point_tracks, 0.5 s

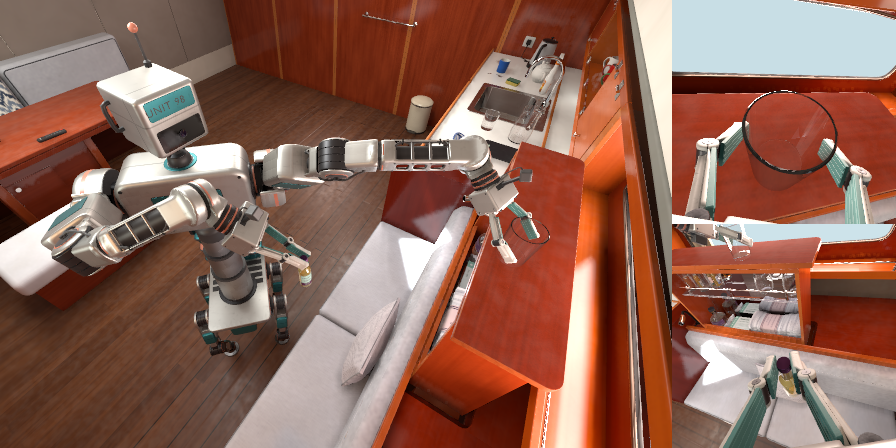R -84 82 724, 77 48 42, -11 75 -65, 18. L 469 55 759, 51 86 6, -76 48 -44, 108. Camera 842, 3 -65 -76
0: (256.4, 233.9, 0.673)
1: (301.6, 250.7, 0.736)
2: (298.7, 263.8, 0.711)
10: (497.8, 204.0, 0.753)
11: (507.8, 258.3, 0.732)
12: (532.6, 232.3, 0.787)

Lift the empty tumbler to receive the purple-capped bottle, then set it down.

0: (256.3, 233.8, 0.673)
1: (301.2, 252.3, 0.733)
2: (299.0, 261.9, 0.714)
10: (497.5, 203.9, 0.754)
11: (512.4, 253.3, 0.741)
12: (528.4, 236.6, 0.778)
